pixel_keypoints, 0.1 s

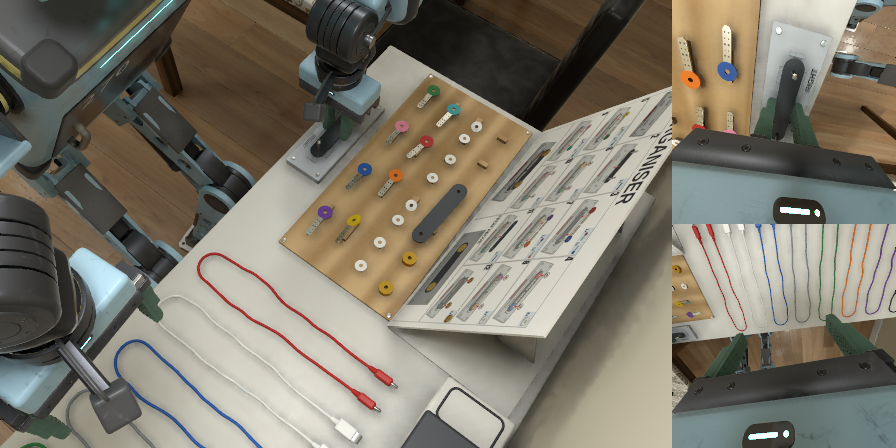R -201 123 541, -2 46 89, -53 75 -39, 110. L 2 -152 968, -3 46 89, -79 -55 26, 23. Base. Camera 813, 2 -46 -89

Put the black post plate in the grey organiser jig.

R216644500 L504278502493346501511363503 B500500500
